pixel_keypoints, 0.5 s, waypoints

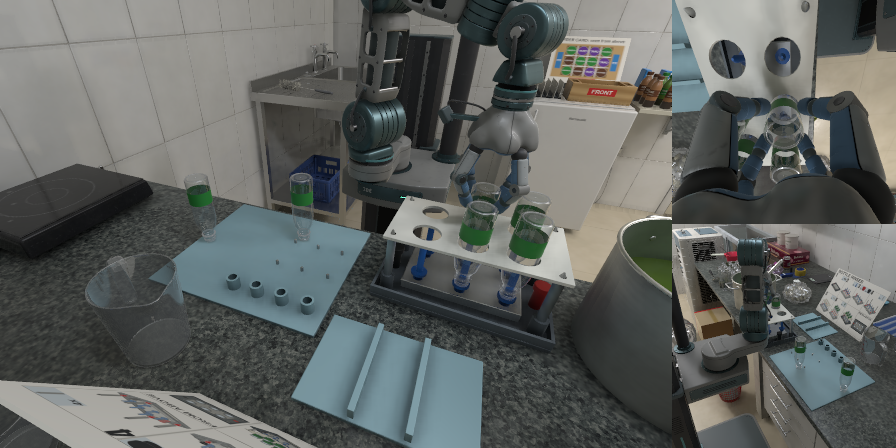R 273 -52 610, -1 84 54, 95 -16 27, 55, tips 0 -37 157, 37 0 157, 0 37 157, -36 0 157. Base. Camera 484, 1 -84 -55

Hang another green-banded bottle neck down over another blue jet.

R667332469628439470667430475t500496500i504500500m500504500r495500500 B500500500
